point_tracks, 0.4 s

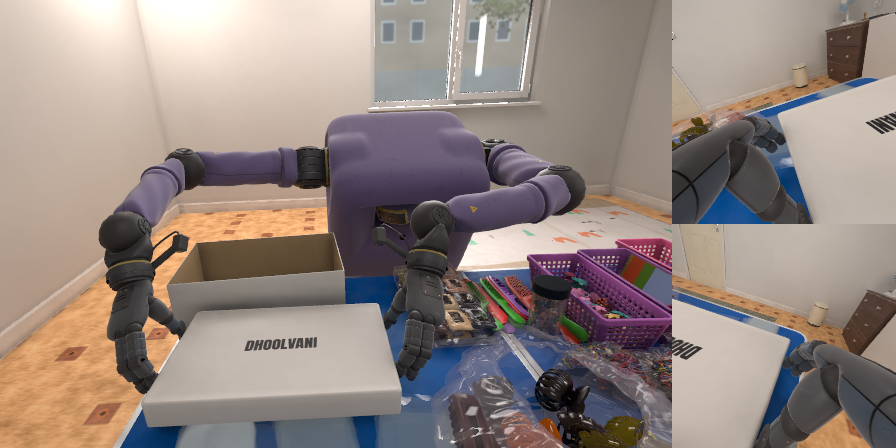R -251 193 513, 45 84 30, -6 37 -93, 83, tips 16 -11 104, 26 92 107, 7 92 107. L 90 181 522, -38 88 27, -14 -35 93, 83, tips 14 11 104, 26 -92 106, 7 -92 106. Camera 409, -4 -94 -34
0: (114.7, 289.3, 0.477)
1: (182.6, 330.1, 0.561)
2: (146.6, 379.9, 0.465)
3: (0.016, -0.011, 0.104)
4: (0.026, 0.092, 0.107)
5: (0.007, 0.092, 0.107)
10: (430.9, 275.8, 0.489)
11: (385.0, 321.8, 0.569)
12: (405.7, 367.6, 0.474)
13: (0.014, 0.011, 0.104)
14: (0.026, -0.092, 0.106)
15: (0.007, -0.092, 0.106)

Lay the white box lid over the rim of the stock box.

0: (115.2, 286.1, 0.475)
1: (183.3, 327.3, 0.559)
2: (147.9, 376.6, 0.464)
3: (0.019, -0.012, 0.104)
4: (0.026, 0.091, 0.107)
5: (0.007, 0.091, 0.107)
10: (429.3, 272.3, 0.488)
11: (383.3, 318.6, 0.569)
12: (403.4, 363.9, 0.474)
13: (0.022, 0.010, 0.104)
14: (0.026, -0.092, 0.107)
15: (0.007, -0.092, 0.107)
